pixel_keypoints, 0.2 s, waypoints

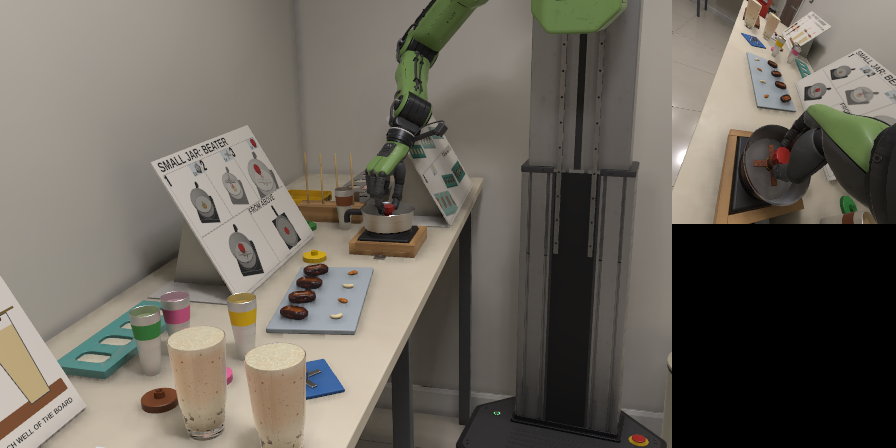R 116 -40 1594, 5 96 28, -72 23 -65, 17, tips 14 26 125, 16 71 125, 7 44 71, -10 41 62. Base. Camera 510, -5 -96 -28

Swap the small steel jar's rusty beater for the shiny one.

R550391500554470497549473503t503514497i500485497m500500500r500500500 B500500500
